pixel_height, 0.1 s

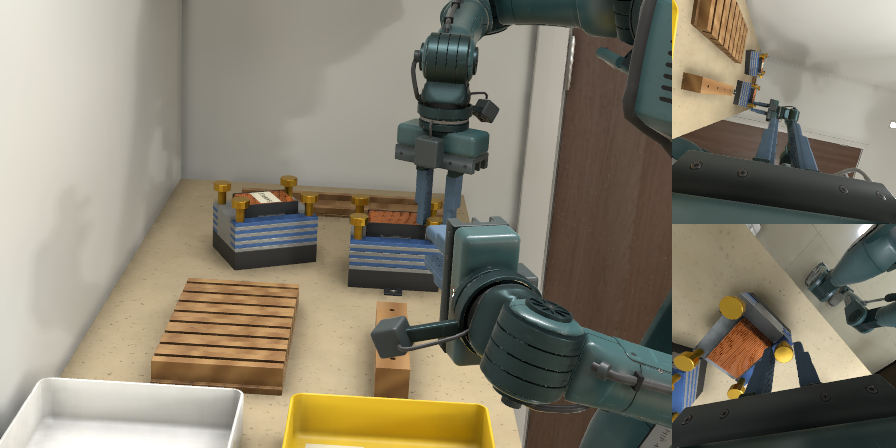R 153 452 1383, 0 100 0, 84 0 -55, 27. L 108 333 930, -23 -1 97, -1 -100 -1, 17. Base. Camera 553, 2 32 95, 100 -5 0

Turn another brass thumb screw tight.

R435216101500549500488 L439248219 B500500500
